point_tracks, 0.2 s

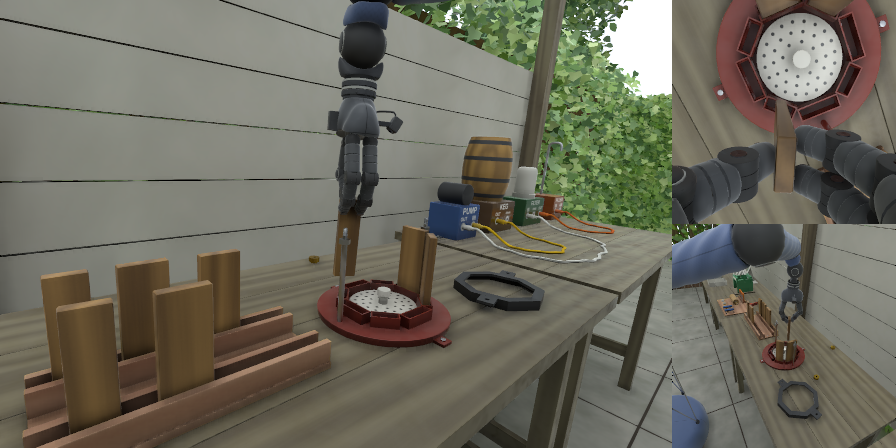R 26 -40 636, -7 98 17, 24 19 -95, 7, tips 0 -15 176, 15 15 178, -15 14 178. Base. Camera 297, 6 -98 -20
0: (354.7, 132.4, 0.615)
1: (347.3, 200.0, 0.649)
2: (351.5, 201.9, 0.623)
3: (0.000, -0.015, 0.176)
4: (0.015, 0.015, 0.178)
5: (-0.015, 0.014, 0.178)
base: (0.000, 0.000, 0.000)

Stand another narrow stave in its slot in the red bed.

0: (370.2, 134.8, 0.646)
1: (364.6, 199.6, 0.677)
2: (366.7, 200.8, 0.657)
3: (0.000, 0.012, 0.161)
4: (0.015, -0.007, 0.169)
5: (-0.015, -0.007, 0.168)
